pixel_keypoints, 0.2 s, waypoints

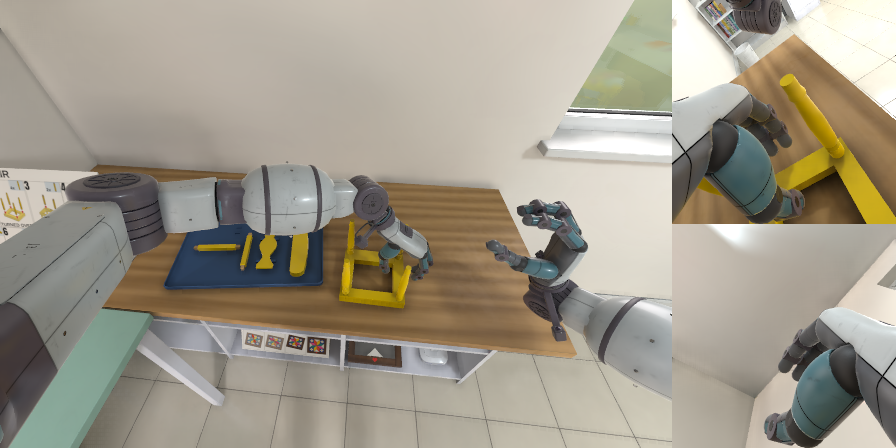R 310 17 488, -92 -37 -15, 37 -66 -65, 56, tips 21 20 153, 30 96 154, 6 96 154. L 173 123 748, -1 69 72, -99 -11 9, 55, tips 22 -20 153, 34 -96 154, 9 -96 155. Base. Head 6 46. Camera 684, 0 -69 -72

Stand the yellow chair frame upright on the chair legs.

R729548501658533504694489497t500500500m500500500 L571525508547565507578570506t500500500i500500500m500500500
